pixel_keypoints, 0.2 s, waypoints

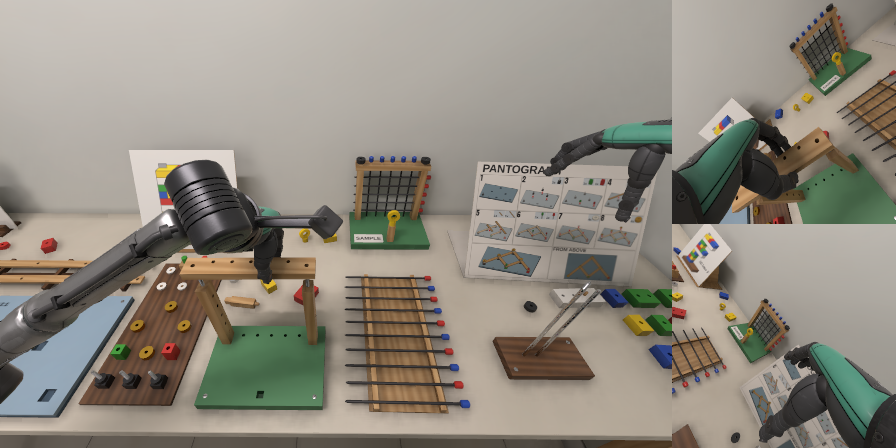R 397 -54 449, -7 68 73, -44 -68 59, 96, tips 15 -12 123, 21 106 124, 4 106 125, -13 107 122, -28 104 102. L -107 64 450, -7 75 66, 0 66 -75, 29, tips 16 -24 124, 24 -68 125, 6 -68 125, -11 -43 56, -22 -42 51. Base. Head 0 35. Camera 1355, 0 -77 -64

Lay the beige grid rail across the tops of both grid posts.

R813341500 L424470503431572515434548490t501486497i499507498m500507498r500500500l501500500 B500500500
